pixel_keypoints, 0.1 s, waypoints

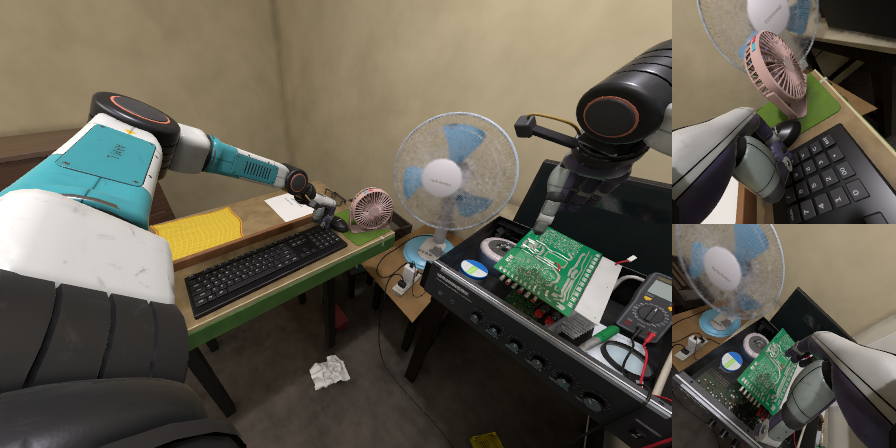R 373 -18 412, 0 82 57, 73 -39 57, 93, tips 15 -10 122, 21 103 119, 4 105 123, -13 105 119, -28 101 98. L -33 7 768, 0 82 57, -73 39 -57, 0, tips 22 -45 80, 18 -50 119, 6 -36 87, -9 -32 78, -19 -32 71. Camera 483, 0 -82 -57

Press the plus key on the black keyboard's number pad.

R751380500 L488455505487505505491502504t500500500i500500500m500500500r500500500l500500500
